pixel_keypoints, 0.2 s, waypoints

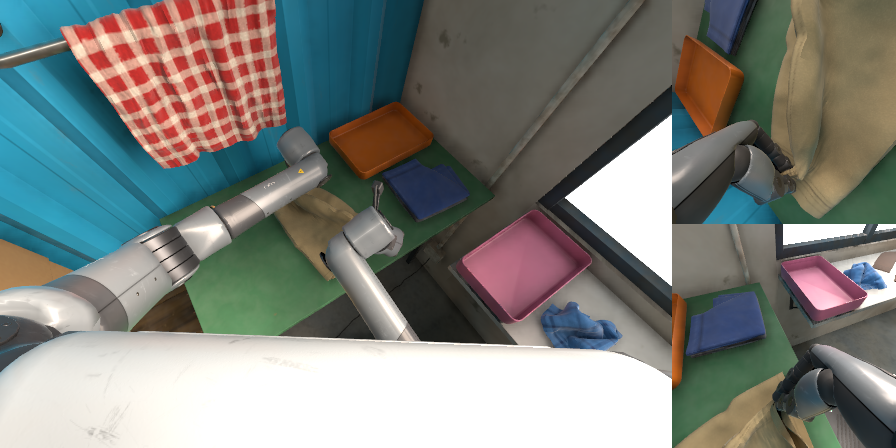R 96 21 723, -32 -6 94, 88 34 32, 0, tips 14 43 123, 24 47 124, 6 50 126, -13 48 120. L -135 -112 836, -66 28 70, -70 12 -71, 0, tips 16 -34 125, 24 -50 125, 6 -50 126, -13 -48 120. Base. Head 2 62. Camera 740, 0 -47 -88

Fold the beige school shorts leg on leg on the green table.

R563519515535509512542513513t507532483i499482491m500488493r500500500 L480416505454441508456441501t505463483i498520490m500512493r500499500 B500500500 E499499
